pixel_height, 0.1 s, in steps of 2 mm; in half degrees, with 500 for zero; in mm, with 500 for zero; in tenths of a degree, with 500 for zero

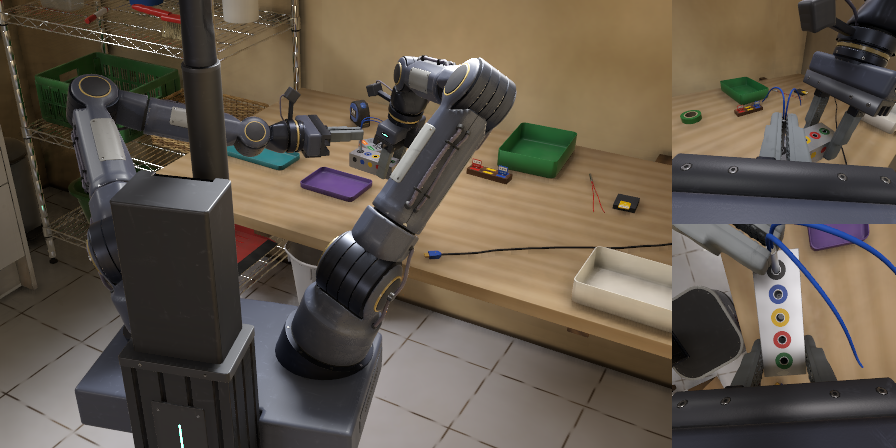R 105 766 1552, -20 97 16, 62 -1 79, 40. L 38 707 1594, 95 10 29, 29 0 -96, 5. Base. Camera 1706, 0 50 86, 100 1 0

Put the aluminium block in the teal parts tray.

R388166470500500500461 L356135497500500500495 B500500500
